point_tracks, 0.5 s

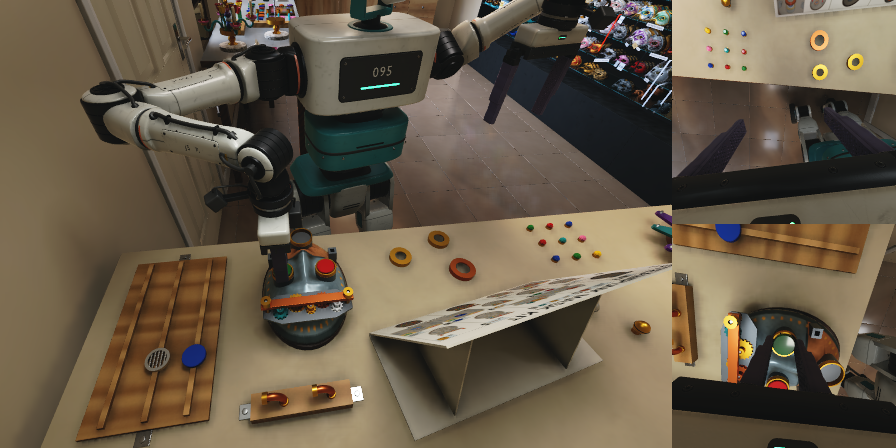R -108 86 627, -4 71 71, -15 -70 70, 35. L 393 -244 689, -4 71 70, -93 24 -29, 128. Base. Camera 610, 4 -71 -70
0: (274.6, 223.8, 0.543)
1: (281.1, 277.6, 0.608)
2: (280.2, 255.7, 0.646)
10: (541.9, 51.4, 0.605)
11: (487.9, 116.1, 0.668)
12: (539.3, 106.9, 0.711)
base: (0.000, 0.000, 0.000)

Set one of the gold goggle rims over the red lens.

0: (273.8, 218.0, 0.533)
1: (280.5, 276.6, 0.593)
2: (279.5, 248.5, 0.642)
